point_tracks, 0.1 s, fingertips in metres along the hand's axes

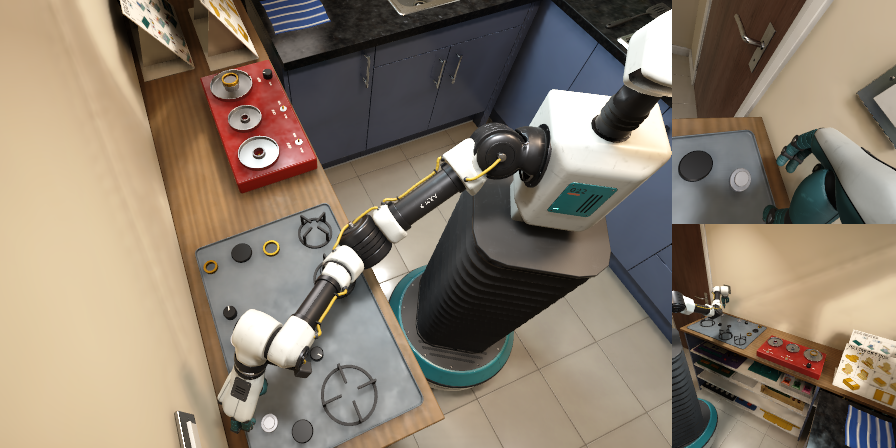R -170 382 850, 1 48 88, -40 80 -44, 47, tips 15 16 124, 24 78 125, 6 77 125, -10 40 66, -22 39 59. Base. Camera 1975, 0 -49 -87
0: (242.5, 398.1, 0.745)
1: (262.1, 388.4, 0.865)
2: (246.7, 420.1, 0.836)
3 thumb: (0.015, 0.016, 0.124)
4 index: (0.024, 0.078, 0.125)
5 middle: (0.006, 0.077, 0.125)
6 ring: (-0.010, 0.040, 0.066)
7 little: (-0.022, 0.039, 0.059)
base: (0.000, 0.000, 0.000)

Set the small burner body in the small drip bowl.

0: (243.6, 399.4, 0.748)
1: (263.0, 389.8, 0.867)
2: (247.5, 421.1, 0.838)
6 ring: (-0.010, 0.040, 0.067)
7 little: (-0.021, 0.039, 0.060)
